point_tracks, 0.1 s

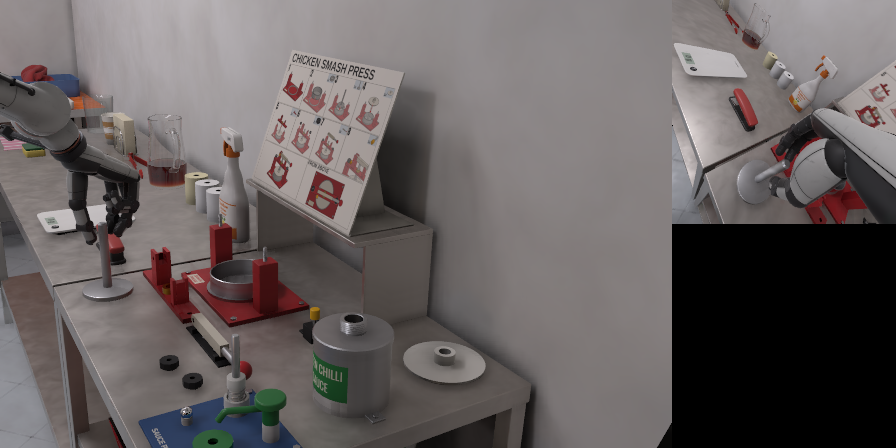R -463 12 1406, -3 95 32, 49 -27 83, 38, tips 21 37 177, 34 96 178, 9 96 178, -14 58 94, -30 55 84. Base. Camera 615, 2 -95 -33
0: (96.7, 170.2, 1.367)
1: (90.3, 233.0, 1.382)
2: (112.5, 225.0, 1.430)
3: (0.021, 0.037, 0.177)
4: (0.034, 0.096, 0.178)
5: (0.009, 0.096, 0.178)
6: (-0.014, 0.058, 0.094)
7: (-0.030, 0.055, 0.084)
base: (0.000, 0.000, 0.000)

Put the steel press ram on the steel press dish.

0: (97.0, 170.2, 1.367)
1: (91.4, 232.7, 1.384)
2: (112.1, 225.2, 1.428)
3: (0.021, 0.040, 0.177)
4: (0.034, 0.093, 0.178)
5: (0.009, 0.094, 0.178)
6: (-0.014, 0.058, 0.093)
